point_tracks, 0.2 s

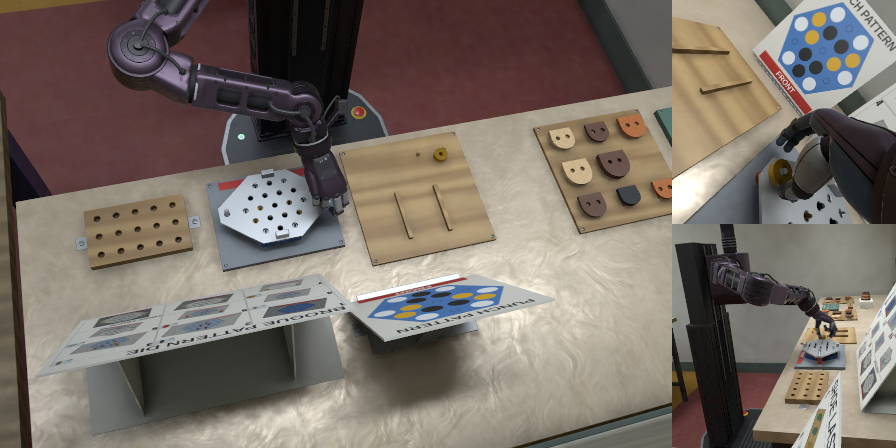R -13 -50 1181, -9 42 90, 50 81 -32, 36, tips -7 13 102, 20 62 105, 5 62 105, -8 34 55, -18 33 50. Base. Camera 1908, 9 -42 -90
0: (334.2, 163.4, 1.072)
1: (320.7, 183.9, 1.189)
2: (335.8, 208.1, 1.172)
3: (-0.007, 0.013, 0.102)
4: (0.020, 0.062, 0.105)
5: (0.005, 0.062, 0.105)
6: (-0.008, 0.034, 0.055)
7: (-0.018, 0.033, 0.050)
base: (0.000, 0.000, 0.000)

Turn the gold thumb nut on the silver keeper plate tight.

0: (328.4, 157.5, 1.074)
1: (316.3, 180.0, 1.191)
2: (329.9, 201.3, 1.175)
3: (0.017, 0.020, 0.104)
6: (-0.009, 0.034, 0.054)
base: (0.000, 0.001, 0.003)
